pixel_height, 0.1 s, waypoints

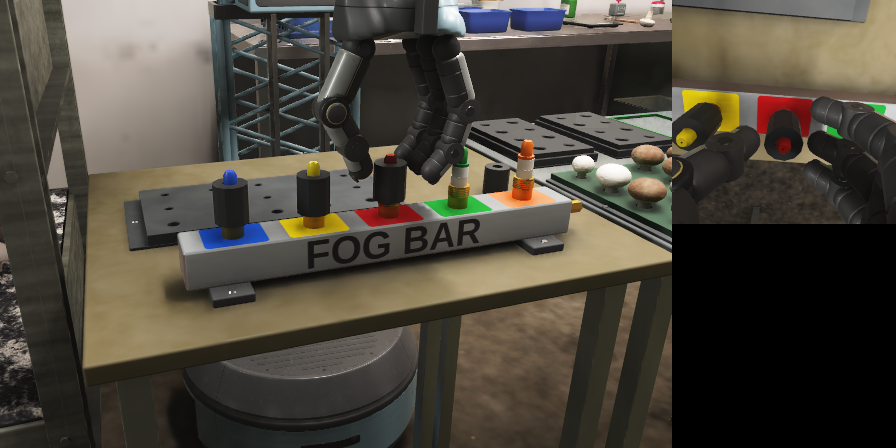R 55 179 601, 0 100 -1, 93 1 36, 39, tips 0 -32 176, 30 30 178, 0 30 178, -30 30 178. Camera 293, 0 39 92, 100 0 0

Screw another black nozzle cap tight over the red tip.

R389154114500450500499t500500500i500500500m500501501r500499499
